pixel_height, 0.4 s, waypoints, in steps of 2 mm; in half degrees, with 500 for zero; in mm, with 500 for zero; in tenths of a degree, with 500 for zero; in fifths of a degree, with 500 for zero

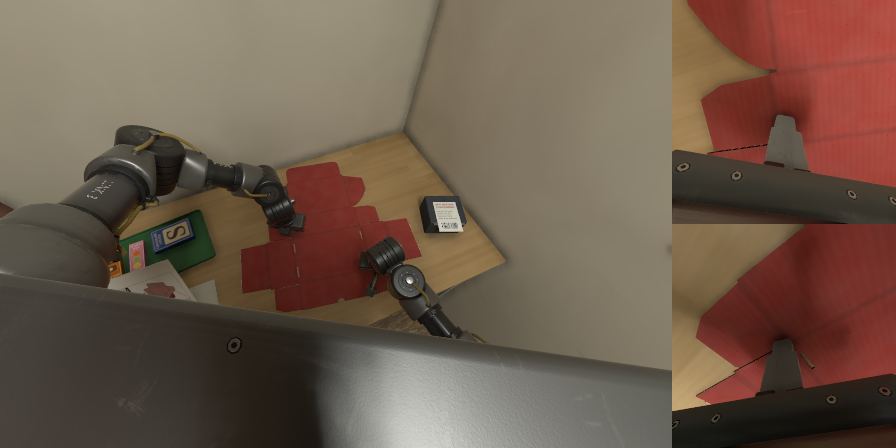R 125 770 281, 3 98 21, -99 0 14, 0. L -150 770 417, 3 98 20, 99 0 -14, 0. Base. Head 8 60. Camera 1567, 0 87 50, 100 0 0

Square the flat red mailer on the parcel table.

R372270397499500500501 L294226396501500500500 B500500500
